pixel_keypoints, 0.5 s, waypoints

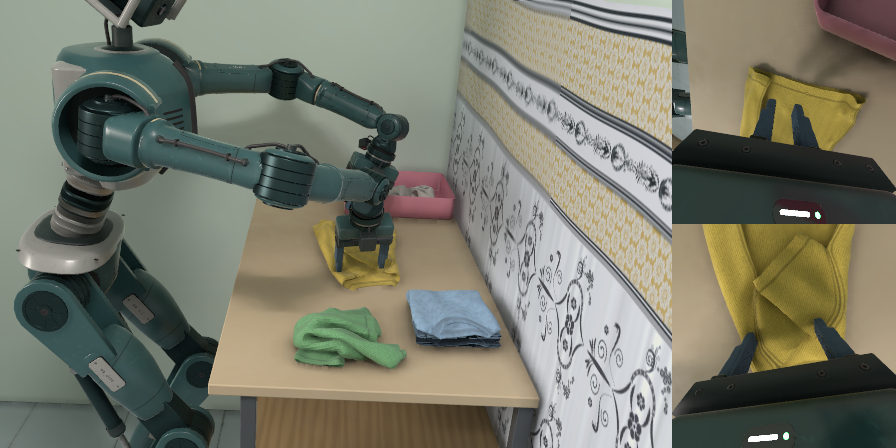R 51 83 1506, -6 74 67, 98 -7 17, 80. L 47 -42 1707, -40 86 30, 90 32 29, 24. Base. Camera 646, 6 -93 -37

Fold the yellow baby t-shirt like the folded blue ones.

R528495500499562500547555501 L546401501541473503523468505 B500500500
